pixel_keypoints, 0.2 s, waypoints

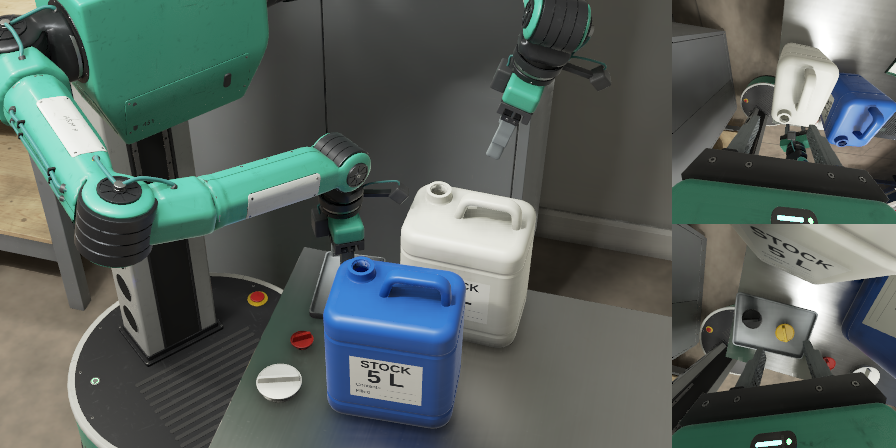R 10 62 1807, 2 74 67, 23 65 -72, 55. L 241 -131 1628, -24 65 72, -33 64 -69, 70. Camera 1339, -3 -74 -67

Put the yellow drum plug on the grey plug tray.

R495442486492505487503551487 L694272500
